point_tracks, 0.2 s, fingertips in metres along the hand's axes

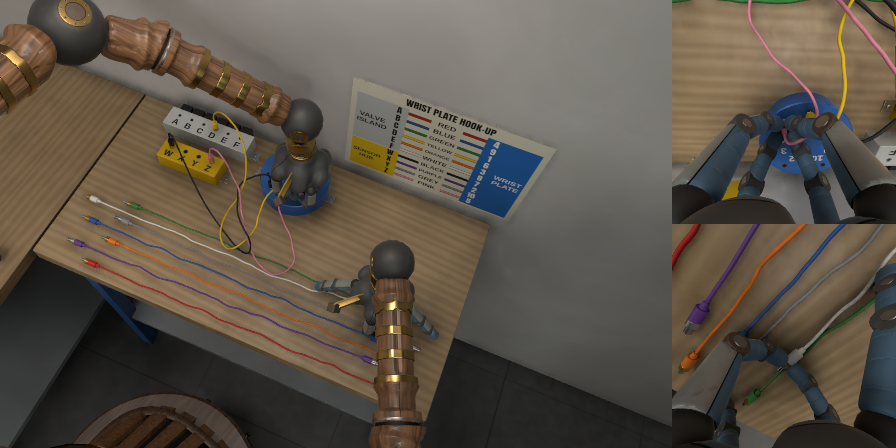R 90 197 1298, -4 45 89, 39 -81 43, 6, tips 0 -6 161, 138 0 164, 0 20 161, -135 0 167. L -80 -73 1344, -6 43 90, -93 31 -21, 7, tips 0 15 179, 14 0 178, 0 -12 179, -13 1 179. Base. Camera 1243, 5 -45 -89
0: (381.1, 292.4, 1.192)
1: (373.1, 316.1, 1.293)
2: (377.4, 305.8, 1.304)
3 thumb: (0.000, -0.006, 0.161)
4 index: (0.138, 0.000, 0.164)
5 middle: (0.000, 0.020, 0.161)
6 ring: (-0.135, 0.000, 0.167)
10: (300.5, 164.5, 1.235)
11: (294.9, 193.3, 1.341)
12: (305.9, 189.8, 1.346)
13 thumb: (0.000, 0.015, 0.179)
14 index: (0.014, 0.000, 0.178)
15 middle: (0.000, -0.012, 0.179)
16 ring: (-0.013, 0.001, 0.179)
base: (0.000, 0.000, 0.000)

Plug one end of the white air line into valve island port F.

0: (381.7, 291.3, 1.187)
1: (373.9, 314.0, 1.290)
2: (377.2, 306.2, 1.299)
3 thumb: (0.000, 0.001, 0.155)
4 index: (0.131, 0.000, 0.169)
5 middle: (0.000, 0.007, 0.153)
6 ring: (-0.128, 0.000, 0.172)
10: (300.5, 165.3, 1.239)
11: (296.2, 193.5, 1.345)
12: (304.3, 190.9, 1.349)
13 thumb: (0.000, -0.001, 0.169)
14 index: (-0.008, 0.000, 0.165)
15 middle: (0.000, 0.010, 0.164)
16 ring: (0.010, 0.001, 0.164)
